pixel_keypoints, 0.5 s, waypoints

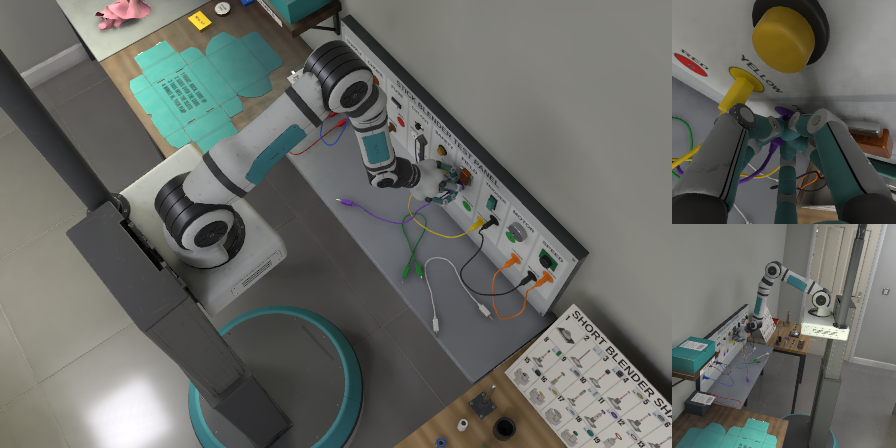R 299 -96 1692, 77 12 63, 34 75 -57, 5, tips 0 -9 140, 4 -1 138, 5 8 139, -3 13 142, -11 -9 142. Base. Camera 1692, -7 -45 -89

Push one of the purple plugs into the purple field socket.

R584431501612432505620452497t500523480i471509469m481472467r519466461l534519461 B500500500
